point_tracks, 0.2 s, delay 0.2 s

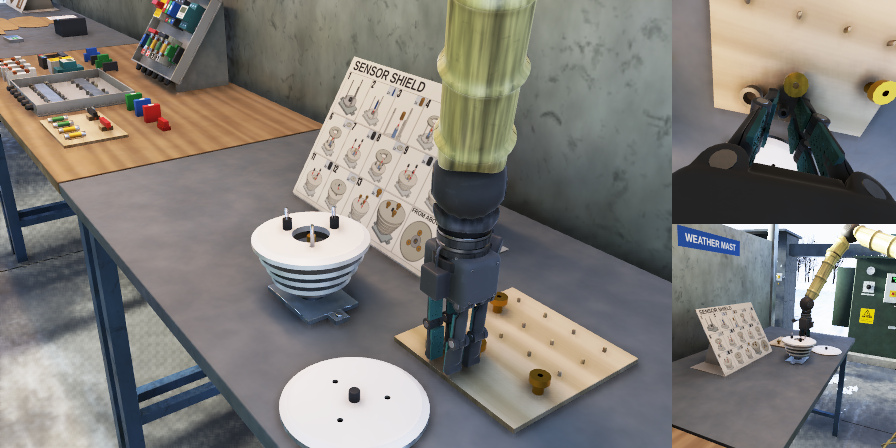R 149 159 872, 0 90 43, 51 37 -78, 24. Camera 555, 0 -90 -43
0: (459.7, 265.4, 0.820)
1: (441.2, 339.0, 0.889)
2: (463.3, 356.7, 0.855)

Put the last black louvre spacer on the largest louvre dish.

0: (458.9, 265.4, 0.820)
1: (446.3, 343.6, 0.880)
2: (456.4, 351.7, 0.864)
